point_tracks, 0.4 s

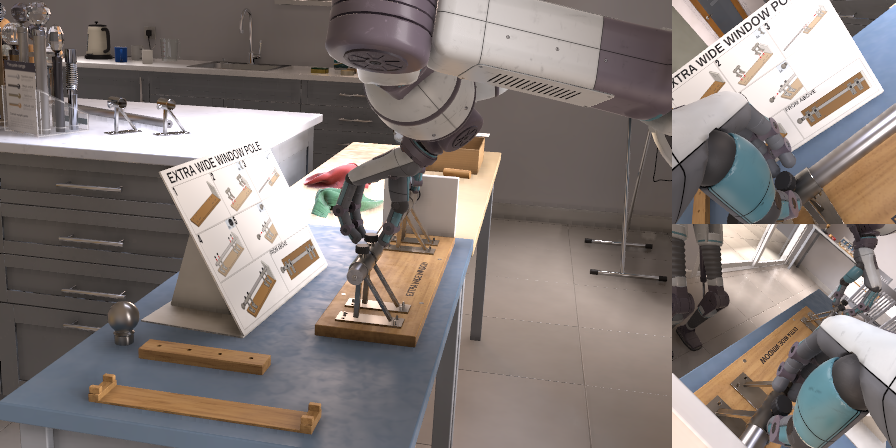R 162 -91 1885, -5 98 18, 3 18 -98, 27, tips 21 34 153, 34 82 154, 9 81 154. L 62 16 1469, -9 95 29, 92 19 -33, 27, tips 21 -35 153, 34 -82 154, 9 -82 155. Base. Camera 533, 3 -97 -26
0: (411.3, 127.7, 1.863)
1: (406.5, 180.5, 1.908)
2: (409.0, 183.3, 1.862)
3: (0.021, 0.034, 0.153)
4: (0.034, 0.082, 0.154)
5: (0.009, 0.081, 0.154)
10: (377.6, 164.6, 1.435)
11: (383.3, 234.6, 1.462)
12: (357.9, 229.4, 1.477)
13: (0.021, -0.035, 0.153)
14: (0.034, -0.082, 0.154)
15: (0.009, -0.082, 0.155)
base: (0.000, 0.000, 0.000)

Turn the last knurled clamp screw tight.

0: (407.1, 127.7, 1.858)
1: (398.5, 180.8, 1.898)
2: (415.8, 182.7, 1.869)
3: (0.021, 0.035, 0.153)
4: (0.034, 0.081, 0.154)
5: (0.009, 0.080, 0.154)
10: (378.2, 164.1, 1.444)
11: (382.4, 232.0, 1.481)
12: (359.5, 232.8, 1.460)
13: (0.021, -0.036, 0.153)
14: (0.034, -0.081, 0.154)
15: (0.009, -0.080, 0.155)
